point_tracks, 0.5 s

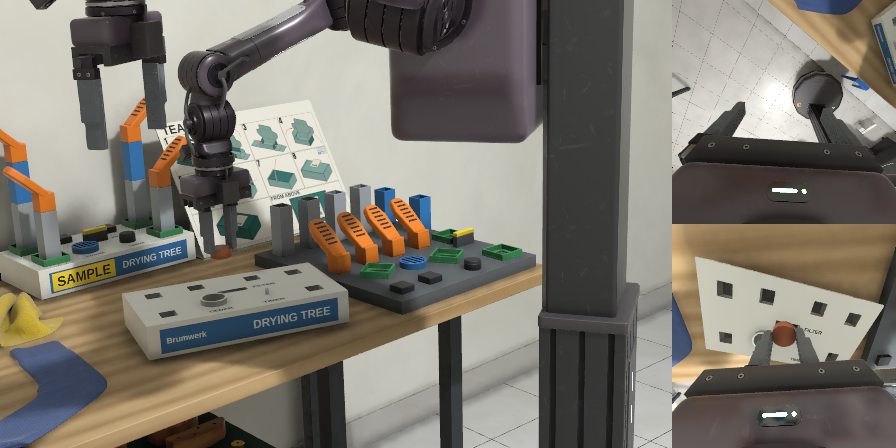R -193 33 1722, 5 96 27, 75 -21 63, 33. L -226 -104 1121, 5 96 26, 36 -26 90, 110. Base. Camera 616, -4 -96 -26
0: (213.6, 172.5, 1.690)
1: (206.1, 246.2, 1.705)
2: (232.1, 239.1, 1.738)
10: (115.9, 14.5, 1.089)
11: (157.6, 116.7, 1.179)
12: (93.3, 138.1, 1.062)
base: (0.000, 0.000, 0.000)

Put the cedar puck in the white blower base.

0: (205.1, 202.0, 1.635)
1: (198.5, 277.4, 1.652)
2: (222.6, 270.4, 1.682)
10: (115.8, 14.5, 1.089)
11: (157.7, 116.6, 1.179)
12: (93.3, 138.2, 1.062)
